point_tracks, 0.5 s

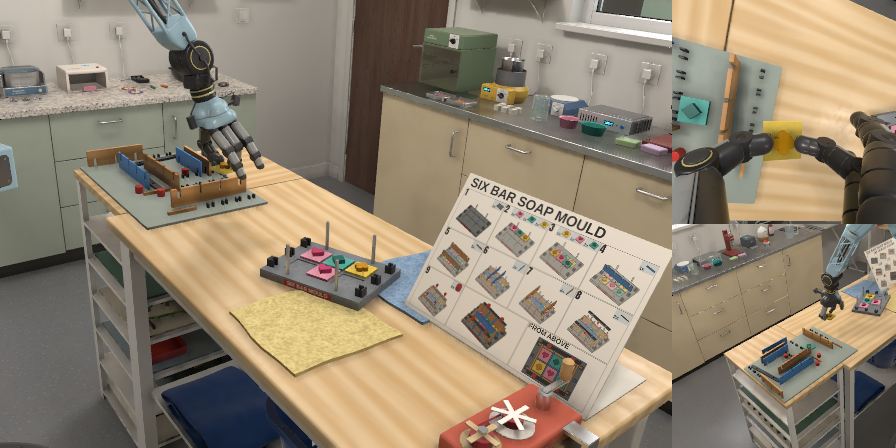R -281 -155 1653, 23 87 45, 72 16 -67, 24, tips 0 -25 158, 30 95 176, 0 22 160, -30 94 176. Camera 681, 5 -91 -40
0: (210.9, 118.8, 1.600)
1: (220.3, 161.8, 1.668)
2: (230.7, 163.4, 1.639)
3: (0.000, -0.025, 0.158)
4: (0.030, 0.095, 0.176)
5: (0.000, 0.022, 0.160)
6: (-0.030, 0.094, 0.176)

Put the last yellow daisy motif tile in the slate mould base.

0: (238.2, 134.5, 1.487)
1: (248.5, 180.2, 1.551)
2: (256.9, 181.4, 1.532)
3: (0.000, -0.018, 0.155)
5: (0.000, 0.010, 0.154)
6: (-0.030, 0.095, 0.176)
